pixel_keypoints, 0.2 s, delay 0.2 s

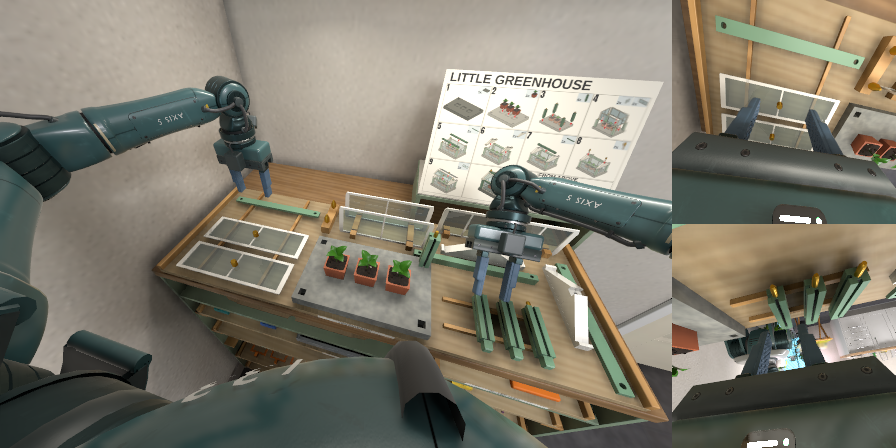R 298 129 451, -19 98 3, 96 20 -20, 37. L -203 -87 583, 0 72 70, 96 20 -20, 64. Base. Camera 492, 0 -72 -70

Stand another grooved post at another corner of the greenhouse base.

R665511512637596506669607507 L405377500 B500500500
